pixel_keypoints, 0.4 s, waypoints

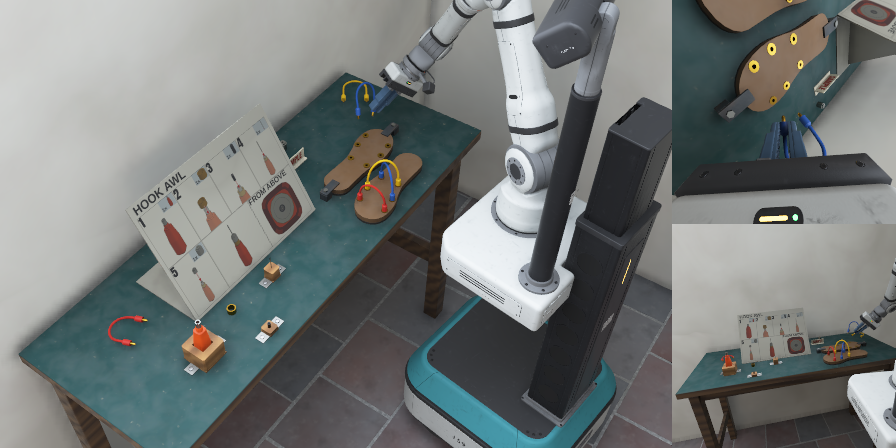R 106 -306 2177, -64 64 42, -64 -15 -75, 11. Base. Camera 1486, -2 -68 -73

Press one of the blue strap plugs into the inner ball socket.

R566282489535327489533329492
